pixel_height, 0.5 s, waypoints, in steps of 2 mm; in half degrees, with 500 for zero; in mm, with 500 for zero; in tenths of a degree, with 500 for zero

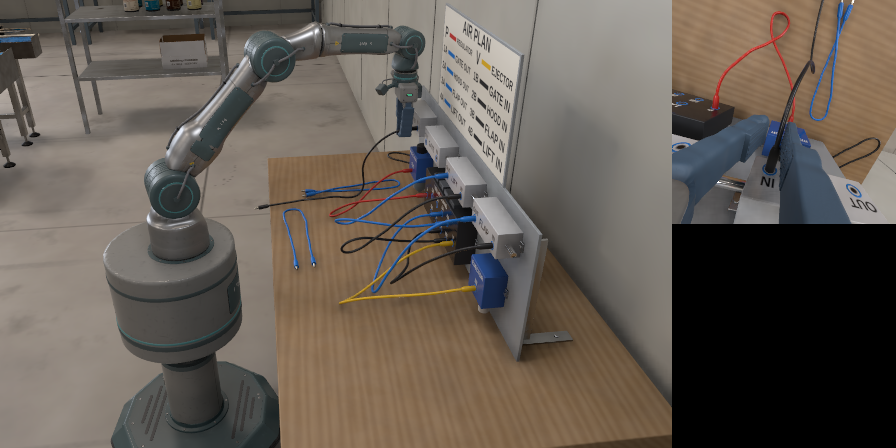R 181 641 1631, 0 100 -1, -12 0 99, 20. Base. Camera 1663, -1 50 87, 100 1 0

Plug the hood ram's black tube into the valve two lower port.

R383120532500504500512 B500500500
